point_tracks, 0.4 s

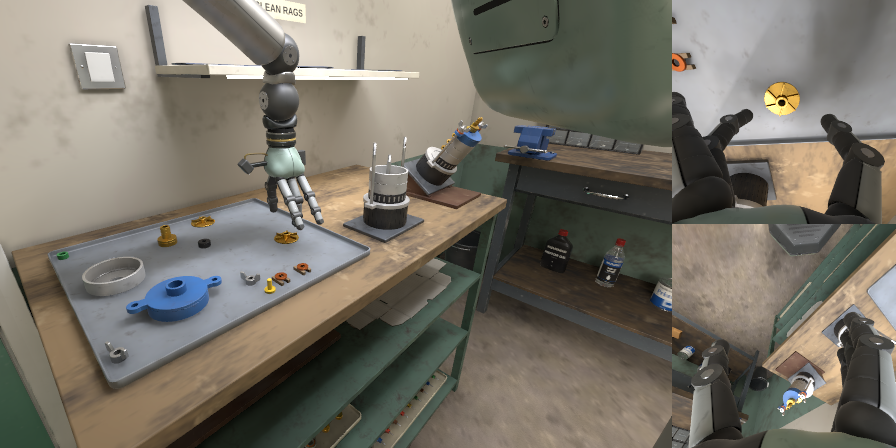R 393 -257 551, -2 92 40, -100 -1 -2, 126, tips 0 -75 145, 23 74 147, 0 74 147, -23 74 147. L -113 -26 740, -1 92 39, -60 -32 73, 80, tips 0 54 146, 23 -102 129, 0 -44 147, -23 -102 129. Base. Camera 343, 2 -92 -40
0: (598.1, -21.5, 0.503)
1: (617.5, 67.5, 0.553)
2: (530.0, 65.9, 0.550)
3: (0.000, -0.075, 0.145)
4: (0.023, 0.074, 0.147)
5: (0.000, 0.074, 0.147)
6: (-0.023, 0.074, 0.147)
10: (281.1, 157.3, 0.693)
11: (273.2, 205.1, 0.777)
12: (295.6, 218.5, 0.704)
13: (0.000, 0.054, 0.146)
14: (0.023, -0.102, 0.129)
15: (0.000, -0.044, 0.147)
16: (-0.023, -0.102, 0.129)
base: (0.000, 0.000, 0.000)

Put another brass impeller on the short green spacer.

0: (598.1, -21.4, 0.503)
1: (617.5, 67.6, 0.553)
2: (530.0, 65.9, 0.550)
10: (281.4, 159.5, 0.695)
11: (276.5, 208.7, 0.768)
12: (292.3, 218.3, 0.716)
13: (0.000, 0.040, 0.146)
14: (0.023, -0.102, 0.130)
15: (0.000, -0.026, 0.147)
